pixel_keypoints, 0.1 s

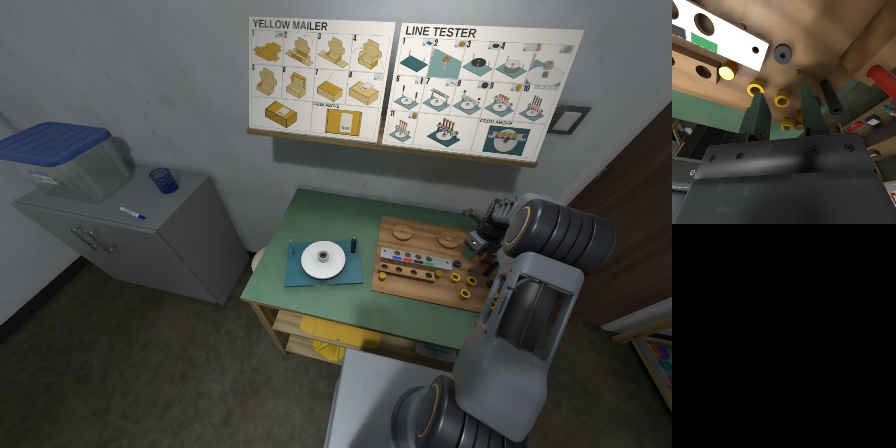R 461 98 793, -1 67 75, 92 -29 27, 38. Base. Camera 774, 0 -67 -74

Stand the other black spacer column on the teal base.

R671512495644551496657543495 B500500500
